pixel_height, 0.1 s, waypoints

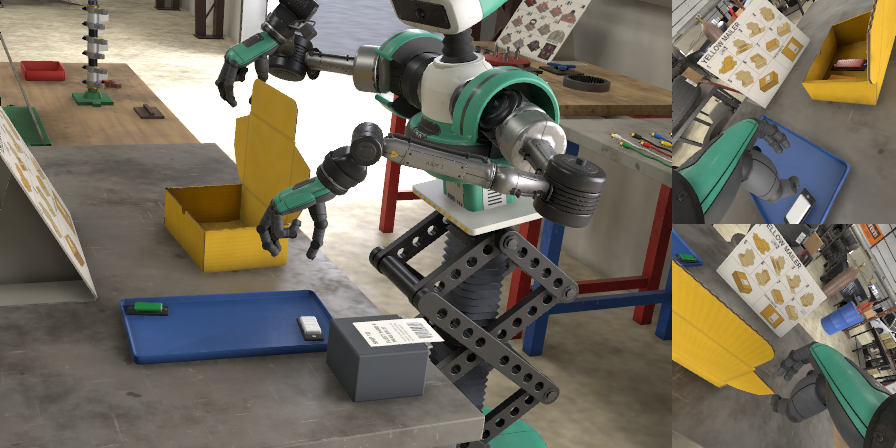R -150 440 1926, -5 99 13, -90 1 -43, 28, tips 15 26 124, 23 68 125, 6 69 125, -10 40 66, -21 40 59. L -18 573 1462, 1 100 1, 98 0 -18, 43, tips 15 -18 124, 23 -76 126, 6 -75 125, -10 -40 66, -21 -39 60. Base. Camera 688, 3 34 94, 100 -9 0

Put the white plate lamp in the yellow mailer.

R242098247500500500501t500500500i500500500m500500500r500500499l499500499 L313271100499466499499t500500500i500500500m500500500r500500500l500500500 B500500500
